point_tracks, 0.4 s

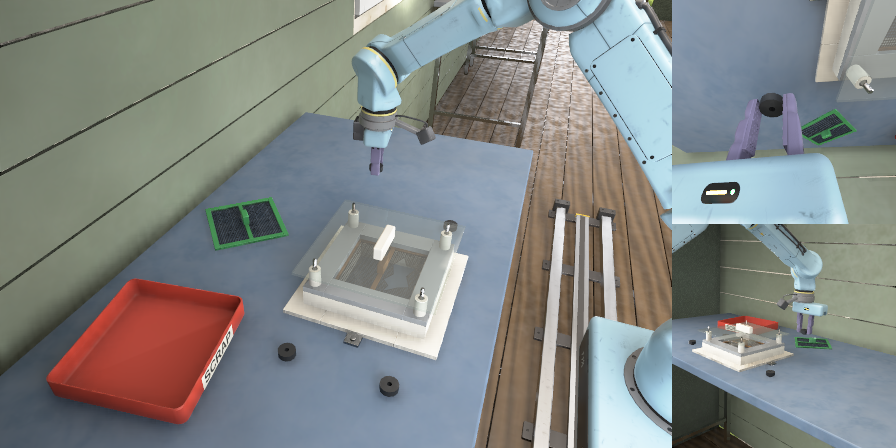R 76 -108 954, 0 82 57, -24 56 -80, 25. Base. Camera 585, 0 -81 -58
0: (378.0, 106.3, 0.885)
1: (376.8, 160.8, 0.972)
2: (372.7, 171.9, 0.936)
base: (0.000, 0.000, 0.000)

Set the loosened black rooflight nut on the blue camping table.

0: (376.1, 148.6, 0.940)
1: (375.2, 199.8, 1.017)
2: (372.0, 204.8, 1.002)
